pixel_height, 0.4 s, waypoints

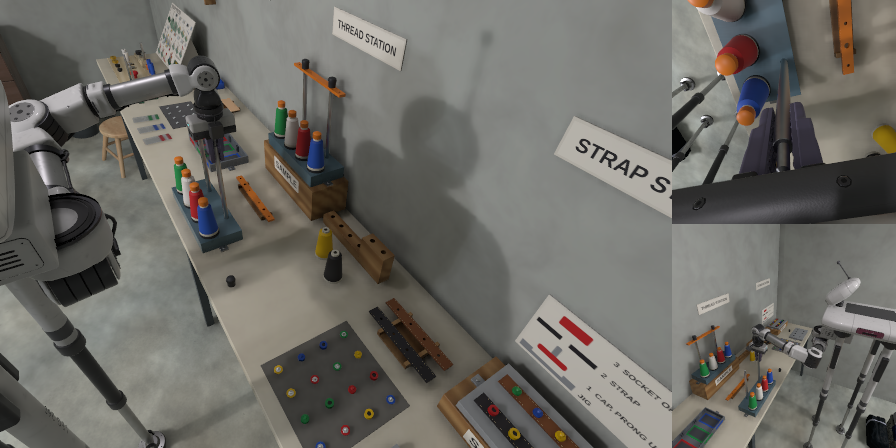R -282 568 882, 0 100 0, 84 0 54, 13. Base. Camera 830, 5 67 74, 100 -8 0

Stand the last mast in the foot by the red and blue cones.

R217164235500500500487 B500500500
